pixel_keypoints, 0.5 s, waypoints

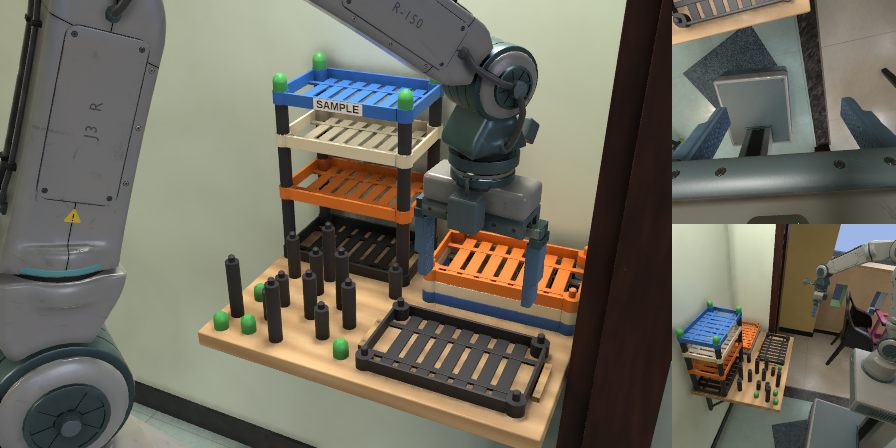R 151 58 787, 4 88 48, 83 24 -51, 110. Base. Camera 1473, -3 -88 -47

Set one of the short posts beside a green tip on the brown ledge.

R651433503590558502700609503 B612511612
